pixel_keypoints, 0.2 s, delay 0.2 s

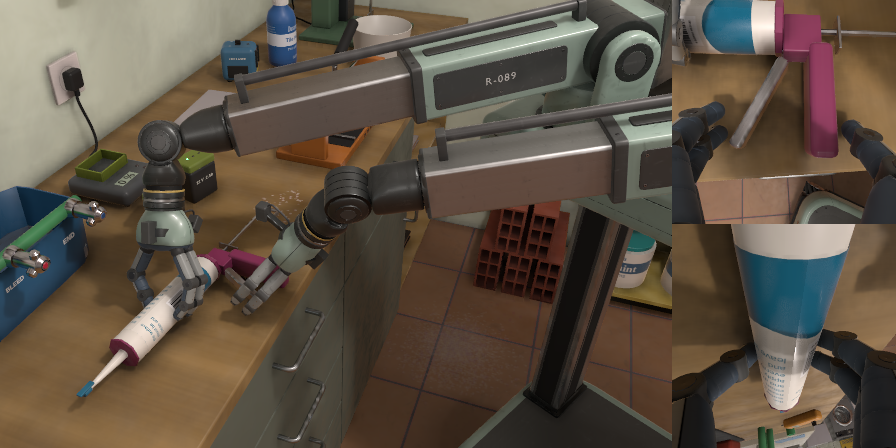R -255 123 983, -2 99 14, 93 7 -37, 43, tips 0 -30 145, 12 31 146, -12 30 146. L -113 88 1030, -53 52 68, 44 -52 74, 103, tips 0 61 145, 12 -59 147, -12 -59 147. Camera 703, 1 -81 -58

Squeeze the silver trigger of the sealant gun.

R329504501317619498343624504t500530487i500474493m500476493 L464526500445553495409614505t500493500i500504501m500504501
